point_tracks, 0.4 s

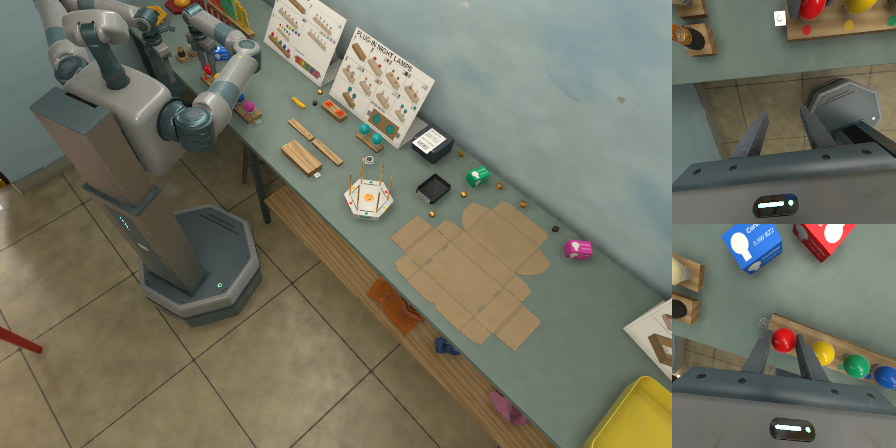R -558 -681 1941, -1 52 85, 81 50 -30, 43. L -719 -634 1881, -1 52 85, 70 61 -36, 59. Base. Camera 1364, 1 -52 -85
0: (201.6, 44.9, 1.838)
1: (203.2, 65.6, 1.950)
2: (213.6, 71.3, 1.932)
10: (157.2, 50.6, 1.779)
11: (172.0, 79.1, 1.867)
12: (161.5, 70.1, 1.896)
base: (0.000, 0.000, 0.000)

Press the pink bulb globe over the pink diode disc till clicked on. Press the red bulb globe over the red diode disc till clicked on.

0: (202.3, 46.6, 1.846)
1: (204.6, 67.5, 1.956)
2: (213.4, 72.4, 1.940)
